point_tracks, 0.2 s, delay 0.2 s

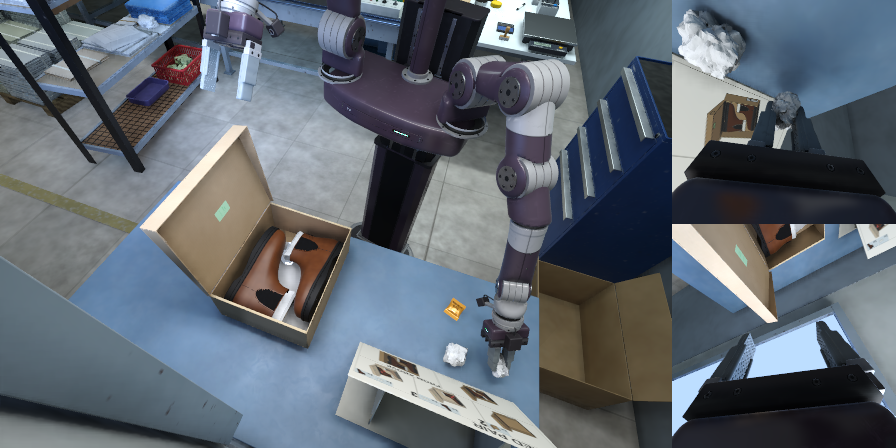R -204 -251 609, -24 92 30, 84 35 -42, 86. L 421 360 847, 2 94 34, 100 -5 7, 25. Base. Camera 1727, 4 -59 -80
0: (234.7, 15.7, 0.573)
1: (205.7, 82.5, 0.631)
2: (245.6, 93.0, 0.587)
10: (505.2, 323.4, 0.807)
11: (506.4, 361.7, 0.849)
12: (489.7, 363.1, 0.846)
base: (0.000, 0.000, 0.000)

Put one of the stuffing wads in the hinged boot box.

0: (234.6, 15.5, 0.573)
1: (205.6, 82.4, 0.631)
2: (245.6, 92.8, 0.587)
10: (482.4, 308.8, 0.765)
11: (478.8, 346.6, 0.818)
12: (461.1, 344.7, 0.821)
